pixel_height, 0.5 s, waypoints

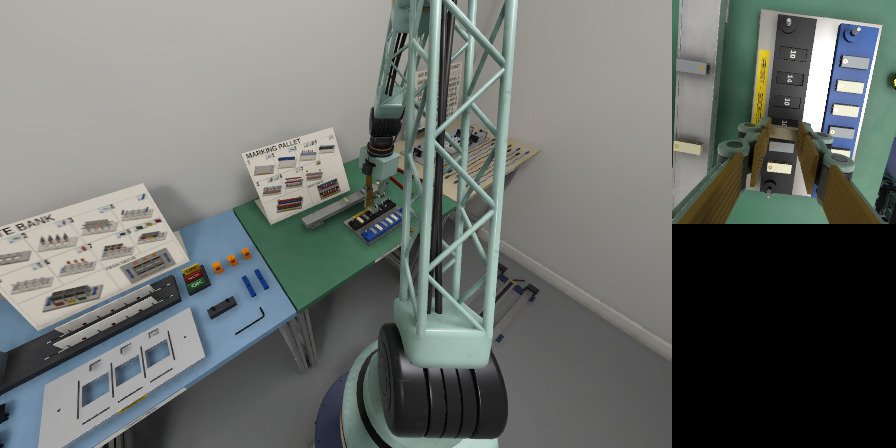R 148 635 733, 0 100 0, 61 0 -79, 33. Camera 717, 0 71 70, 100 0 0

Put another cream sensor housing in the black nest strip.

R371208059500499499494
